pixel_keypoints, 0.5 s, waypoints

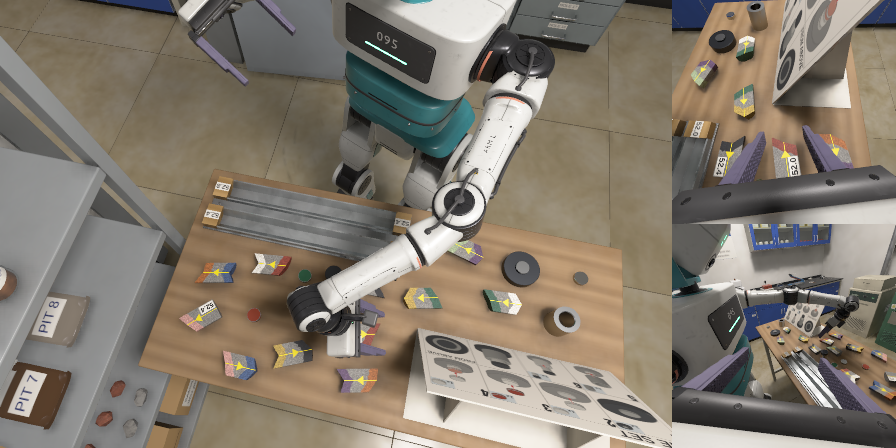R -138 -338 886, 73 67 13, -67 74 -4, 128. L 89 231 948, 52 35 78, -2 92 -40, 68. Base. Camera 1032, -2 -39 -92

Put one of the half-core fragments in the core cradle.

R384179500 L502646518524691523523631523 B500500500
